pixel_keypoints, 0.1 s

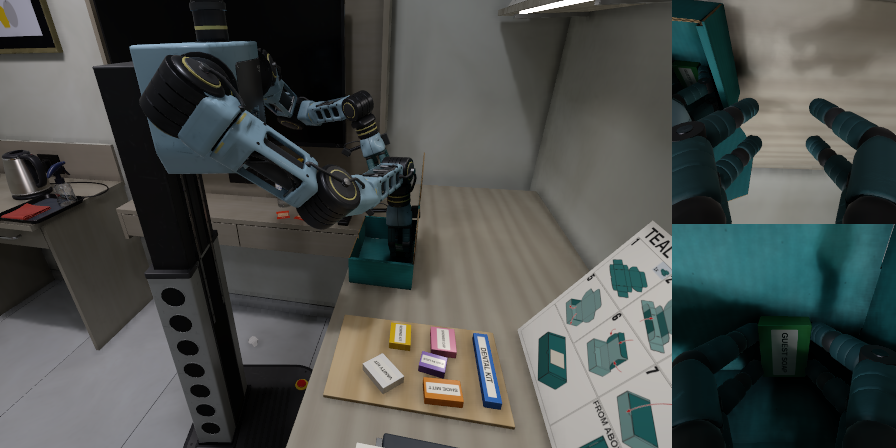R 177 64 988, 12 89 44, 24 -46 86, 35, tips 18 -25 130, 19 26 131, -19 25 131, -19 -25 131. L 145 -138 1077, 39 84 37, 16 -46 88, 40, tips 19 28 131, 19 -28 131, -19 -28 131, -19 28 131. Base. Camera 1389, -2 -89 -46

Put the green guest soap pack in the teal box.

R562474499563539506564528493t500502499i500496499m500496499r500504499 L533373500548425496547433503t500499500i500501500m500500500r500500500 B500500500
